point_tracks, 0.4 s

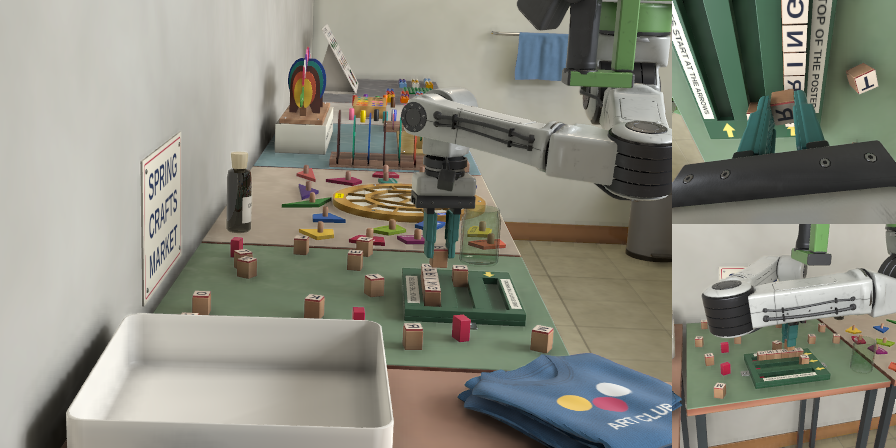R 168 41 1670, -4 97 23, -99 -1 -12, 24. Base. Camera 508, 3 -97 -24
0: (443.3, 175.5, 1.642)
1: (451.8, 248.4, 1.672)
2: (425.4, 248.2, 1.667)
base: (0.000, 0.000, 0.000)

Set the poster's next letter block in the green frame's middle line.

0: (466.6, 179.1, 1.652)
1: (467.9, 251.6, 1.680)
2: (455.6, 251.0, 1.681)
